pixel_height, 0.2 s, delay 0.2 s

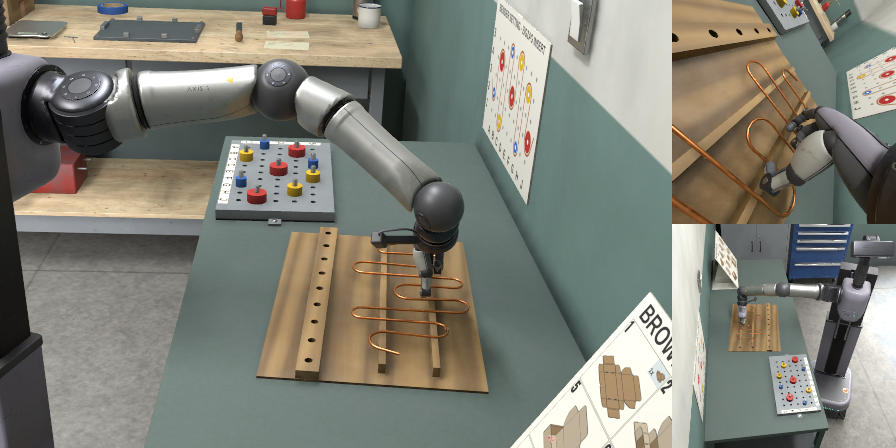R 163 657 1160, 5 100 -4, 6 3 100, 35, tips 13 7 93, 13 72 94, 5 37 62, -8 34 56. Base. Camera 689, 2 43 90, 100 -4 0

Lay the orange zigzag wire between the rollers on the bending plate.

R422295015500500500501t500500500i500500500m500500499r500500500 B500500500
